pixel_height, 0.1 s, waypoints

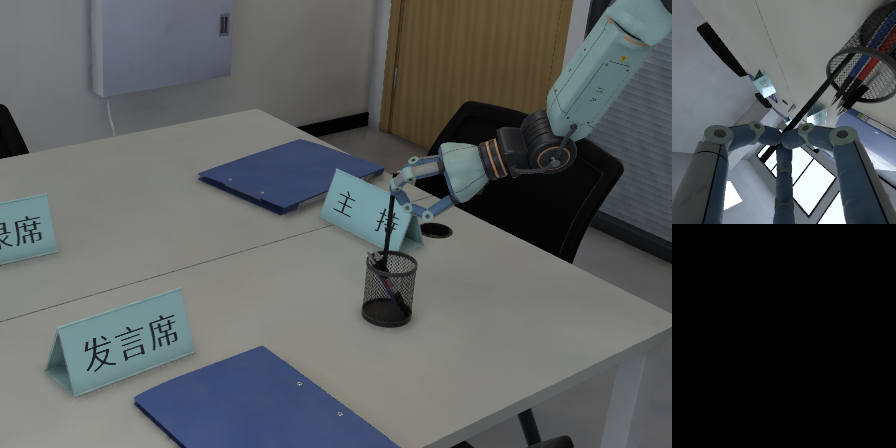R 141 681 1593, -89 44 8, 5 26 -96, 3, tips 0 -12 133, 6 3 130, -9 5 133. Camera 888, 3 42 91, 100 -8 0

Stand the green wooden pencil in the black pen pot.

R390213172500501494497t500502499i501501501m502496498
